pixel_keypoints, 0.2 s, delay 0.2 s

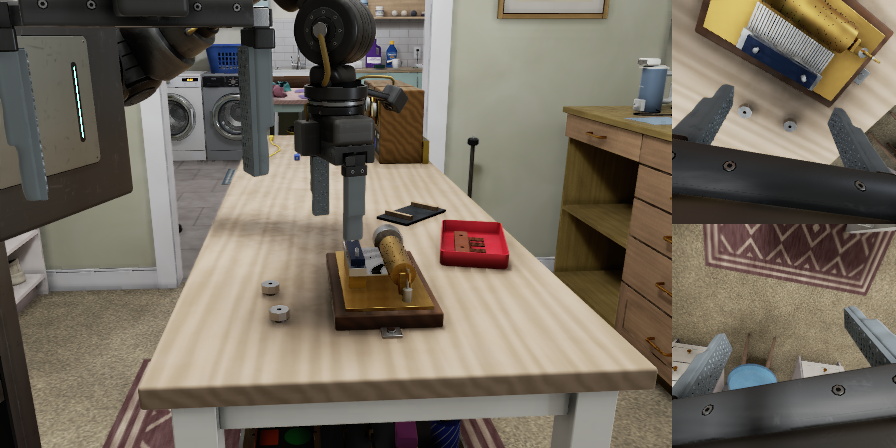R -103 -34 334, 0 95 30, 89 -14 44, 110. L 0 -9 699, 0 95 30, 36 28 -89, 93. Camera 307, 0 -95 -30

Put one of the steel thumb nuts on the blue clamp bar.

R294101498189429498426394498 L446372437492546472410520412
